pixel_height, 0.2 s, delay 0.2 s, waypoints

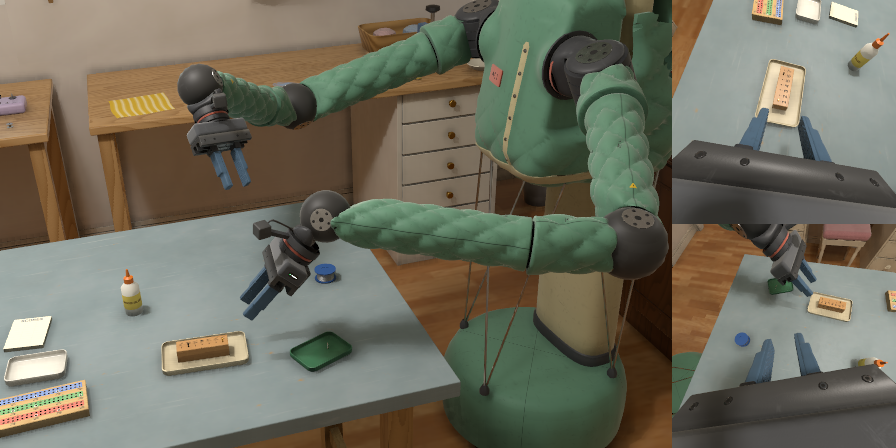R -216 629 1406, 34 72 -60, -79 -13 -60, 30. L -179 765 1180, -67 73 -14, -20 0 98, 43. Camera 856, -2 46 89, 100 4 0

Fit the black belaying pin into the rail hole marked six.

R235180226500500500500 L264278134501500499500
